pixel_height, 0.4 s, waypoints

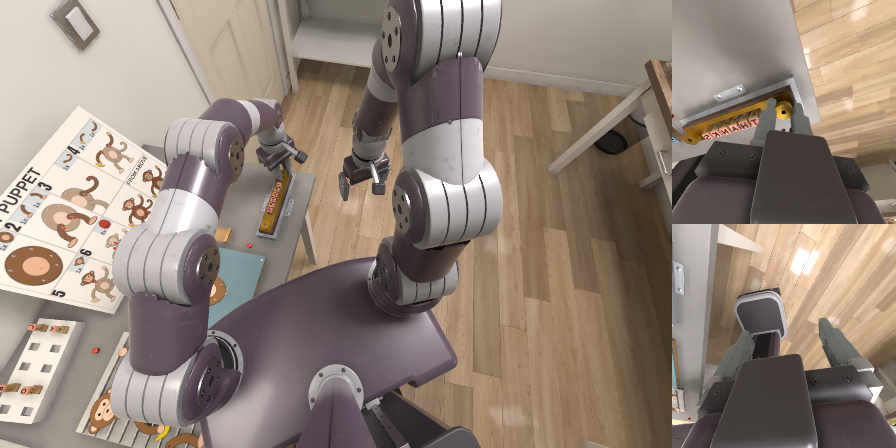R 69 634 395, 0 100 0, 92 0 40, 94. L -159 702 491, 0 100 0, 69 0 72, 24. Base. Camera 758, 0 91 42, 100 0 0

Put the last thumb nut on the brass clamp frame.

R361187124500500500500 L282171057500597500476 B500500500
